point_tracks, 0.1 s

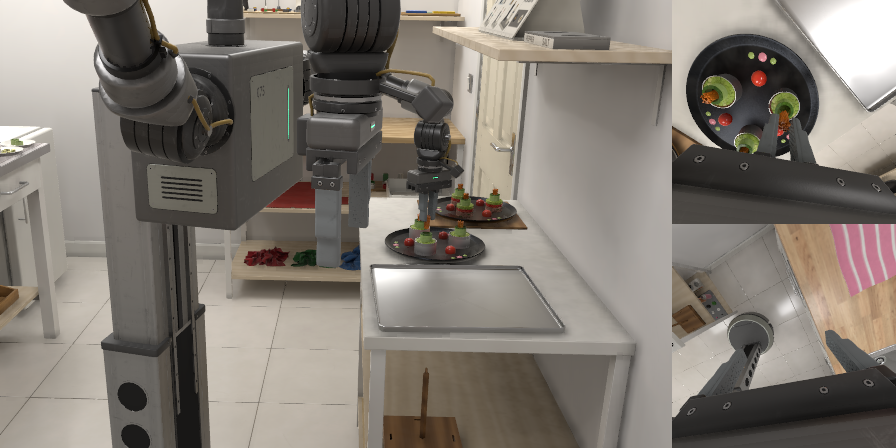R 9 9 693, -2 95 30, -25 29 -92, 110. L 236 -22 1828, -2 95 30, -86 14 -49, 16. Base. Camera 1521, 2 -95 -30
0: (346.3, 109.2, 0.656)
1: (358.7, 213.4, 0.753)
2: (326.3, 254.0, 0.633)
10: (429.0, 169.2, 1.791)
11: (420.8, 215.5, 1.819)
12: (431.9, 213.5, 1.837)
base: (0.000, 0.000, 0.000)

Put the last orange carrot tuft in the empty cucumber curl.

0: (346.2, 109.3, 0.656)
1: (358.6, 213.5, 0.752)
2: (326.2, 254.0, 0.633)
10: (429.0, 172.7, 1.793)
11: (420.9, 218.9, 1.821)
12: (431.6, 217.0, 1.839)
